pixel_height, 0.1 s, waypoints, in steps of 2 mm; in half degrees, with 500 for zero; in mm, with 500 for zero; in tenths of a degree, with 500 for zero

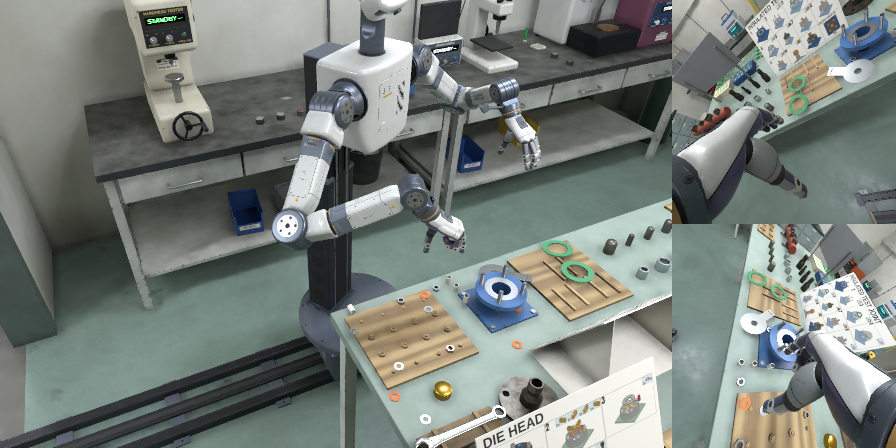R 288 930 1087, 0 100 0, 100 0 -1, 56, tips 16 -2 125, 15 94 126, 6 43 75, -10 40 67, -21 39 60. L 576 889 1488, 0 100 0, -56 0 83, 96, tips 15 12 123, 21 -106 124, 4 -106 125, -13 -107 122, -28 -104 102. Base. Camera 1906, 0 61 79, 100 1 0

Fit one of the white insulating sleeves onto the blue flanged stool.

R444250483500495500497t499503500i500498500m500500500r500500500l501500499 L513158509500500501500 B500500500
